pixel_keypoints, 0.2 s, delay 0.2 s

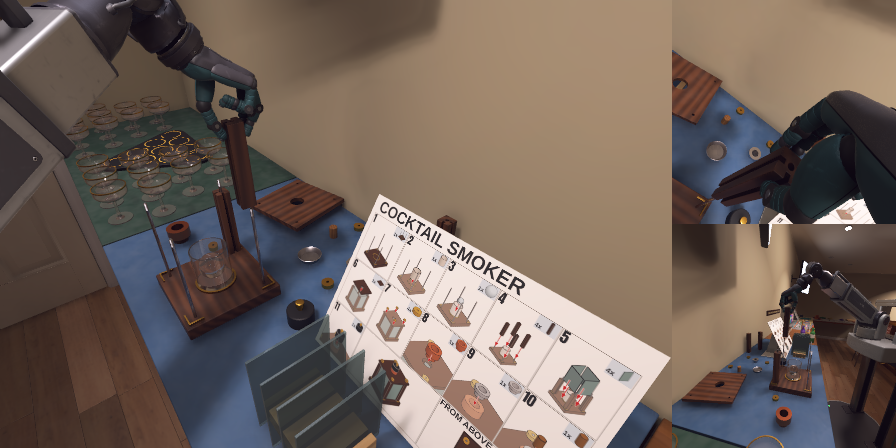R -165 -155 635, 2 83 56, 79 -36 49, 23, tips 16 26 122, 23 64 123, 7 64 123, -8 29 64, -17 31 57. Base. Camera 1457, -2 -83 -56

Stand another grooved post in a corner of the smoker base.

R389244502394365508409359496t502520494i499490497m499491496r500500498l501499501
